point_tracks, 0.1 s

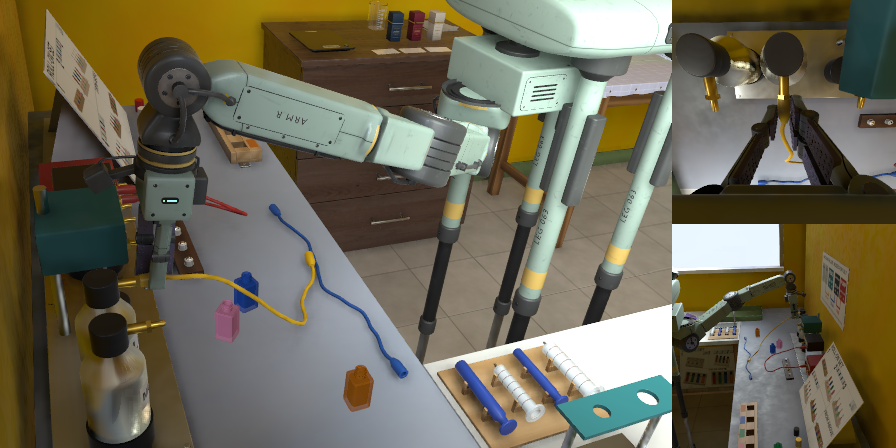R -221 56 791, -21 86 47, -37 -51 78, 15. Base. Camera 674, 9 -85 -53
0: (163.0, 182.2, 0.735)
1: (157.1, 277.1, 0.777)
2: (152.9, 261.0, 0.804)
base: (0.000, 0.000, 0.000)

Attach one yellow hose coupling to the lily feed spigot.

0: (163.9, 182.0, 0.735)
1: (158.9, 280.6, 0.772)
2: (152.9, 257.5, 0.811)
